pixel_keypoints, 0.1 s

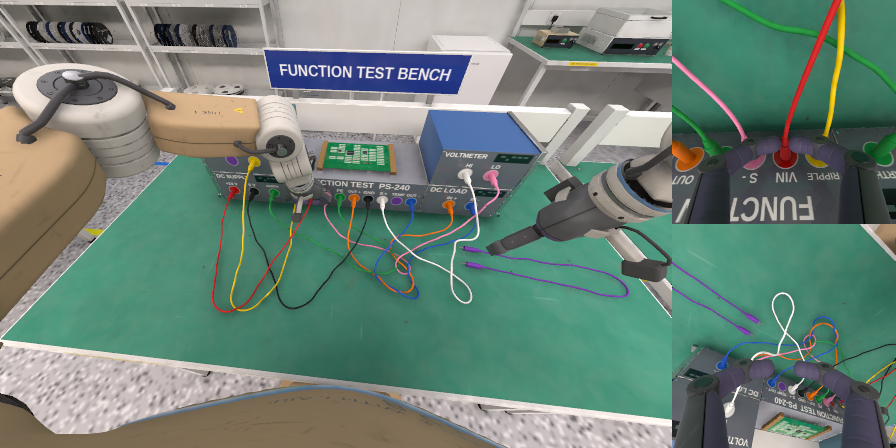R 277 34 373, -11 41 91, -92 30 -25, 19, tips 0 -18 130, 0 17 130. L -70 -58 639, 5 24 97, -99 -7 7, 7, tips 0 13 130, 0 -11 131. Base. Camera 1349, 0 -64 -77

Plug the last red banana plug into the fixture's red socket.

R746480498674524499657535499t500499500i500500500 L466441496468466497481468496t500507501i500492500 B500500500
